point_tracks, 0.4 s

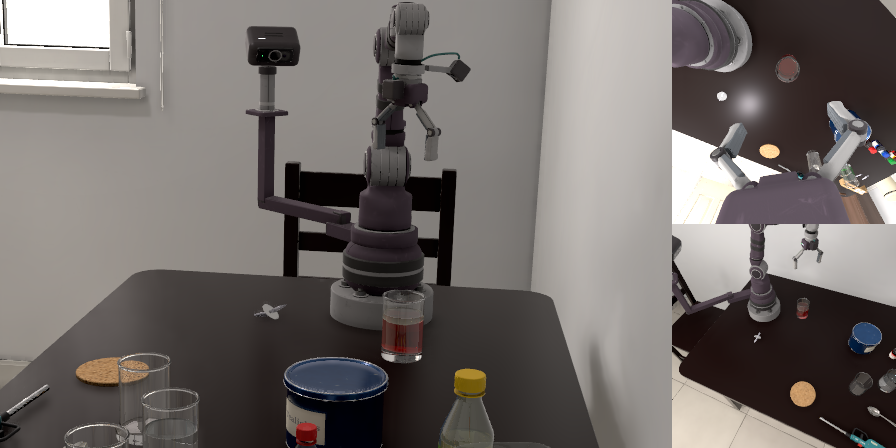R 96 -98 1481, -3 97 25, 65 21 -73, 92. Camera 526, 3 -98 -22
0: (407.2, 68.8, 1.451)
1: (376.2, 147.8, 1.522)
2: (431.6, 160.4, 1.440)

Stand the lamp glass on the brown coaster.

0: (413.2, 136.3, 1.435)
1: (367.7, 199.0, 1.518)
2: (440.0, 221.2, 1.482)
